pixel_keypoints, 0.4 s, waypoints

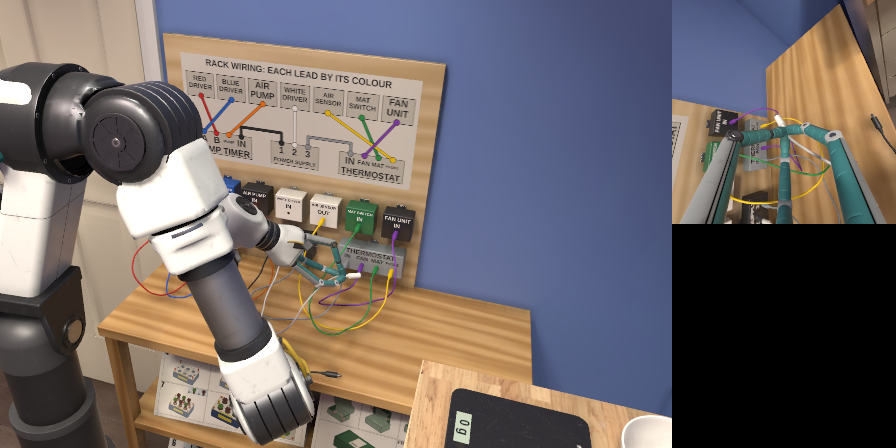R 10 106 1173, 67 39 63, -61 77 16, 0, tips 0 0 199, 5 5 201, -4 5 201. Base. Camera 1629, 4 -87 -50

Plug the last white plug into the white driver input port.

R434523516473511537458560537t500531485i461475475m540475475 B500500500
